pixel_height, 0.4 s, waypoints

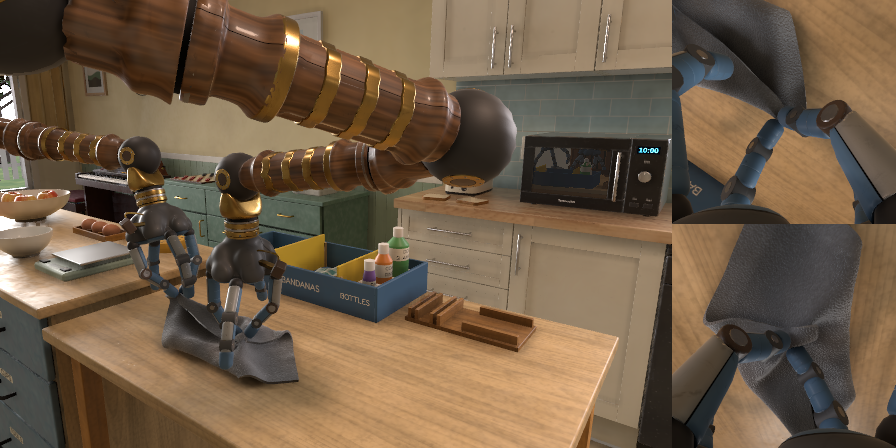R -164 390 823, 0 100 0, -100 0 5, 3, tips 0 -5 175, 138 0 162, 0 18 178, -139 0 161. L -330 357 944, 25 95 -19, -78 8 -62, 1, tips 0 5 176, 75 0 179, -1 -15 178, -139 0 161. Base. Camera 437, 0 23 97, 100 0 0

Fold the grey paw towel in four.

R247319070500498500497t500510494i501500500m500489495r500500500 L175289081500500500499t500490493i500500500m501513493r500500500 B500500500
